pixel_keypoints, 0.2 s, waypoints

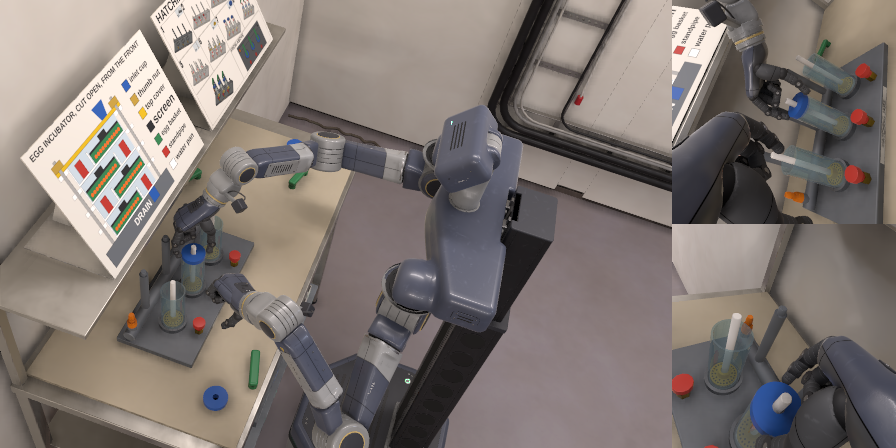R -337 63 1632, -9 81 57, -92 15 -37, 39, tips 16 8 125, 14 80 125, 6 45 63, -10 43 56, -22 42 51. L -246 175 1490, -58 47 66, 29 88 -37, 47, tips 15 -4 124, 15 -90 126, 7 -44 74, -10 -40 66, -21 -39 60. Base. Camera 2344, 17 -64 -75

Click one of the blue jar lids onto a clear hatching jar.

R363469488377530489350537487t500499500i501505500m500499506r500498505l500499503 L406604499390661504379614503t500500500i500500500m500500500r500499499l499500499 B500500500
